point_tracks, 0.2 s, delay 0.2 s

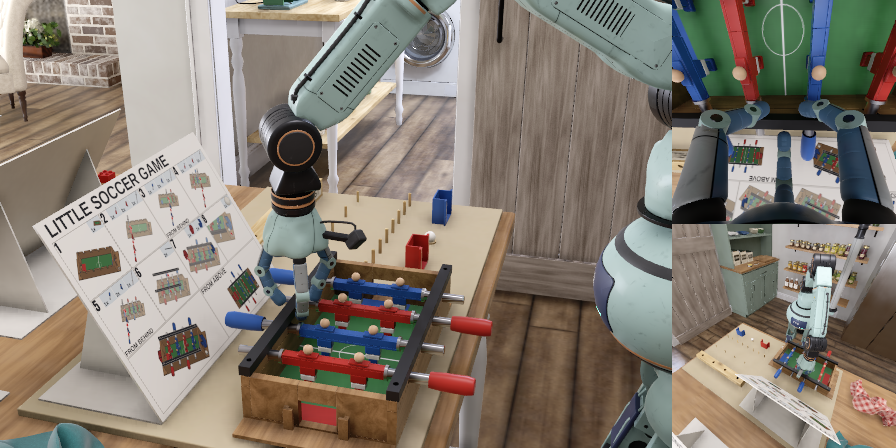R -54 110 1179, 2 88 47, -77 31 -56, 40, tips 0 -27 147, 24 14 147, -24 14 146. Base. Camera 661, -2 -92 -39
0: (293.8, 225.5, 1.123)
1: (313.9, 291.3, 1.195)
2: (281.1, 306.4, 1.162)
3: (0.000, -0.027, 0.147)
4: (0.024, 0.014, 0.147)
5: (-0.024, 0.014, 0.146)
base: (0.000, 0.000, 0.000)

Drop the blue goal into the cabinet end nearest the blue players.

0: (303.5, 188.6, 1.143)
1: (331.8, 251.3, 1.223)
2: (287.1, 273.2, 1.175)
3: (0.000, -0.045, 0.147)
4: (0.039, 0.023, 0.147)
5: (-0.039, 0.023, 0.146)
